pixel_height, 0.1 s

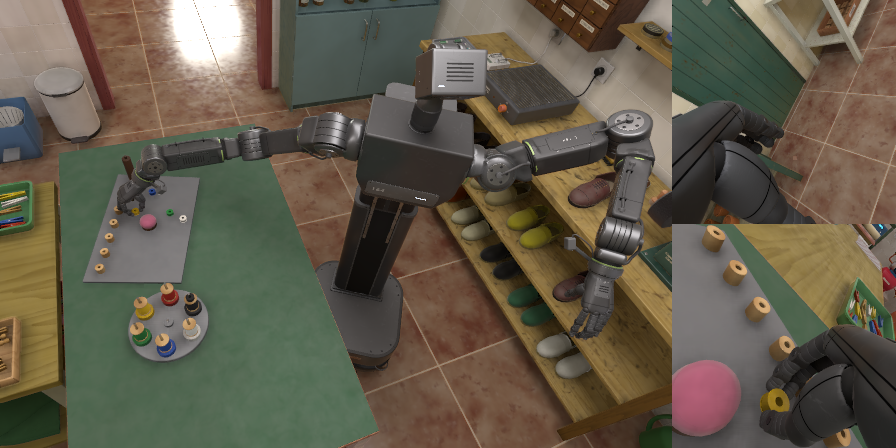R -493 1116 838, 0 100 0, -89 0 -46, 15, tips 12 24 104, 21 51 106, 5 53 105, -8 34 52, -18 33 47. L 640 822 420, 0 100 0, 18 0 98, 81, tips 13 10 103, 18 -89 104, 3 -90 105, -11 -90 102, -24 -88 86. Base. Camera 1156, 10 79 60, 99 -12 0

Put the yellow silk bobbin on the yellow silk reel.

R130204092500489500485t501507498i499496499m500498499r500500499l500500499 L571312333500500500500 B500500500
